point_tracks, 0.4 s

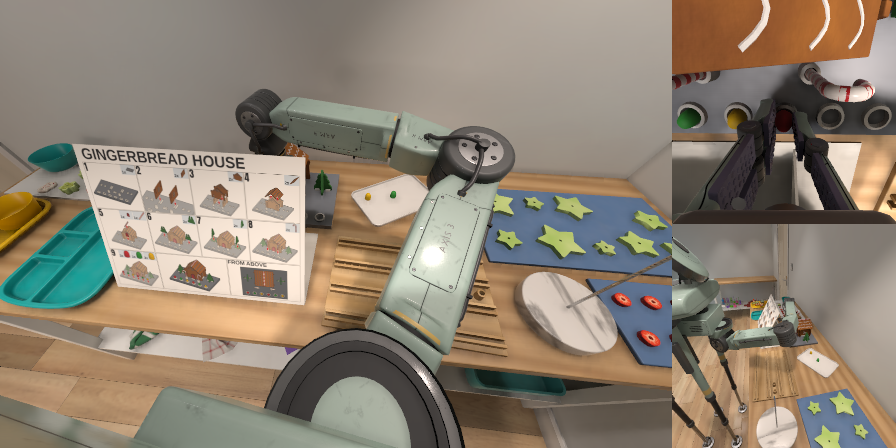R -139 -44 616, -1 64 77, 99 8 -6, 16. Base. Head 13 50. Camera 1340, 0 -64 -77
0: (273.7, 169.5, 0.524)
1: (275.9, 205.9, 0.617)
2: (289.2, 207.0, 0.615)
base: (0.000, 0.000, 0.000)
head: (0.220, 0.872)

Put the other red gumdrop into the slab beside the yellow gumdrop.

0: (274.3, 171.2, 0.527)
1: (276.7, 207.2, 0.620)
2: (289.2, 208.2, 0.618)
